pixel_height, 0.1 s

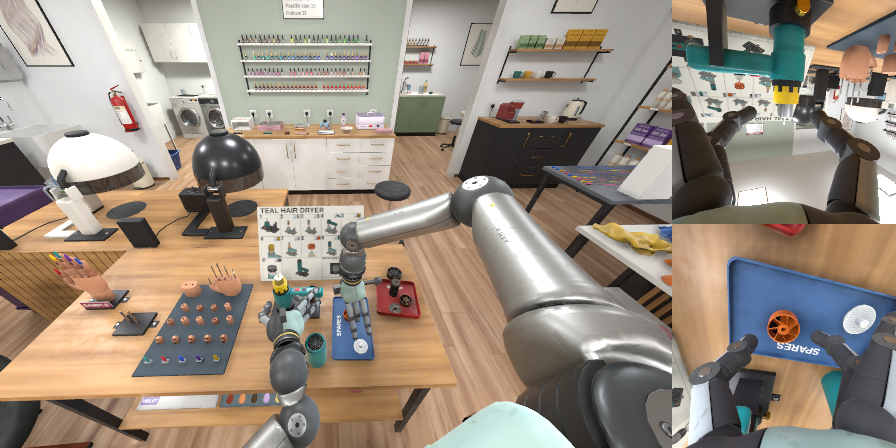R 49 678 441, 1 100 0, 29 -1 -96, 60, tips 0 -40 145, 23 101 131, 0 38 147, -23 102 129. L -155 578 393, -27 34 90, -96 -1 -28, 61, tips 0 40 145, 23 -101 131, 0 -39 147, -23 -101 131. Base. Head -24 36. Camera 734, 0 59 80, 100 0 0

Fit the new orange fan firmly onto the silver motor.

R349306056500500500499t500500500i500502498m500500500 L282301156500500500501t500500500i500498498m500500500r500498498 B500500500 E501500
